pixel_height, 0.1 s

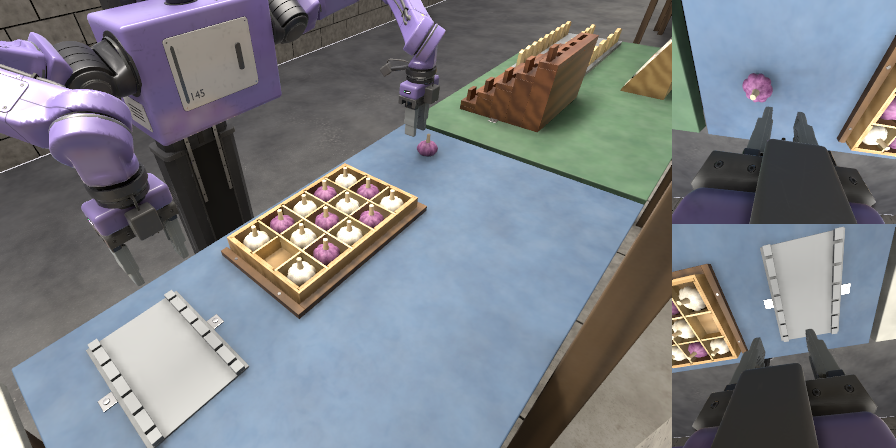R -282 409 399, 0 100 0, -69 0 -72, 60. L 175 487 910, -1 100 -1, -69 -1 -73, 32. Base. Camera 582, -3 66 75, 100 5 0

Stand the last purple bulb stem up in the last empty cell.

R157260173500500500500 L426124089501500499500 B500500500
